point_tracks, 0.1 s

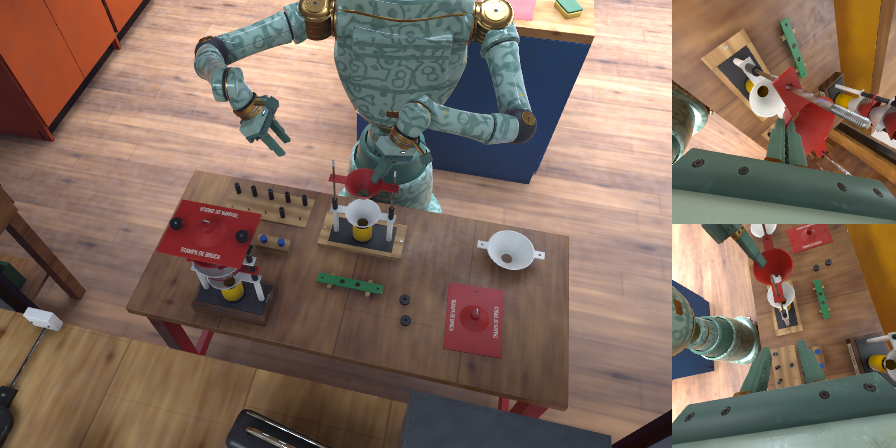R -136 -200 1373, 54 58 62, -23 80 -55, 36. L 110 -122 1434, -43 71 55, -74 7 -67, 2. Base. Camera 1365, -3 -57 -82
0: (251.5, 110.7, 1.298)
1: (284.5, 136.1, 1.388)
2: (278.1, 152.1, 1.357)
10: (398.8, 140.9, 1.368)
11: (373.5, 177.1, 1.426)
12: (379.1, 177.0, 1.441)
base: (0.000, 0.000, 0.000)

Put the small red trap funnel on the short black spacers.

0: (251.5, 110.6, 1.298)
1: (284.5, 136.0, 1.388)
2: (278.1, 152.0, 1.357)
10: (397.8, 151.1, 1.398)
11: (373.2, 186.1, 1.458)
12: (378.3, 185.9, 1.471)
